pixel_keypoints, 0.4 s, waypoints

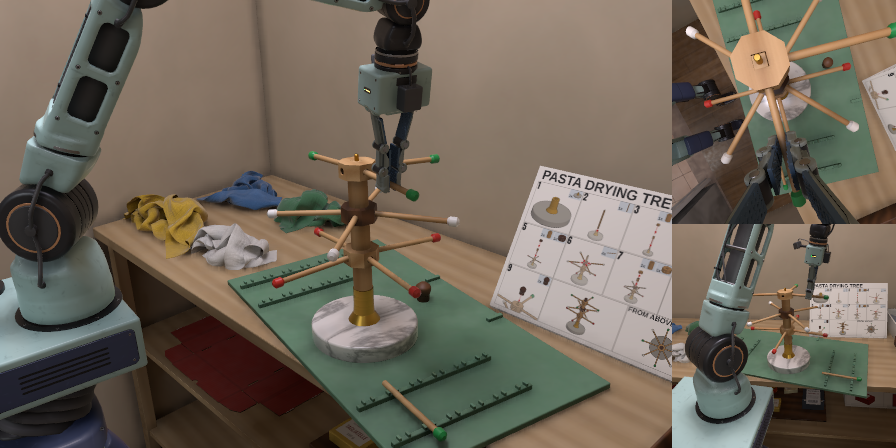R 85 -74 1095, -2 87 49, 87 -23 44, 8. Base. Camera 700, -5 -92 -38

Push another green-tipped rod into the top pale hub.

R556323501539435497564425505 B500500500
